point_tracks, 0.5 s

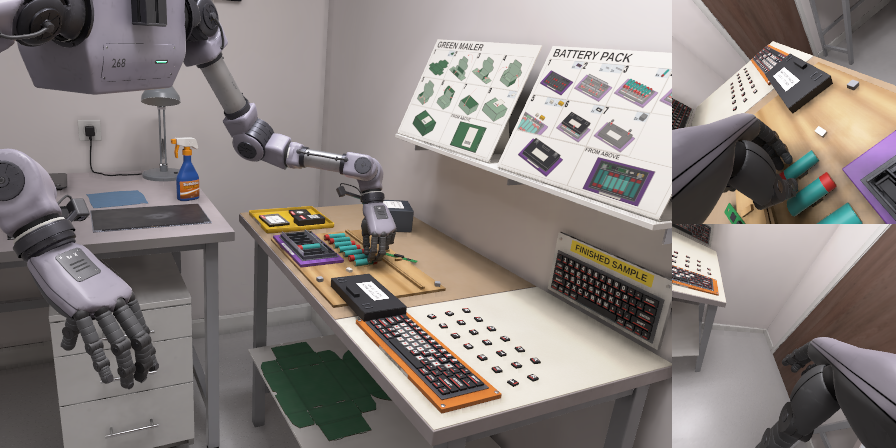R -275 155 676, -6 95 32, 92 17 -35, 96, tips 15 -12 123, 26 105 124, 5 106 125, -16 106 122, -40 102 103. L 91 82 1522, -12 89 45, -37 -46 81, 19, tips 15 -30 124, 22 -64 125, 5 -64 125, -11 -40 66, -27 -38 60. Base. Camera 593, 6 -95 -32
0: (97.6, 259.6, 0.638)
1: (68.3, 340.4, 0.696)
2: (144.0, 365.0, 0.656)
3: (0.015, -0.012, 0.123)
4: (0.026, 0.105, 0.124)
5: (0.005, 0.106, 0.125)
6: (-0.016, 0.106, 0.122)
7: (-0.040, 0.102, 0.103)
10: (375.4, 213.5, 1.468)
11: (365.6, 249.7, 1.538)
12: (371.8, 257.0, 1.506)
13: (0.015, -0.030, 0.124)
14: (0.022, -0.064, 0.125)
15: (0.005, -0.064, 0.125)
16: (-0.011, -0.040, 0.066)
17: (-0.027, -0.038, 0.060)
base: (0.000, 0.000, 0.000)

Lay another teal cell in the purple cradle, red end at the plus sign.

0: (97.6, 259.6, 0.637)
1: (68.2, 340.5, 0.695)
2: (144.0, 365.0, 0.655)
10: (375.8, 218.8, 1.471)
11: (365.8, 254.8, 1.540)
12: (372.0, 262.2, 1.508)
13: (0.015, -0.030, 0.125)
14: (0.022, -0.064, 0.126)
16: (-0.012, -0.040, 0.065)
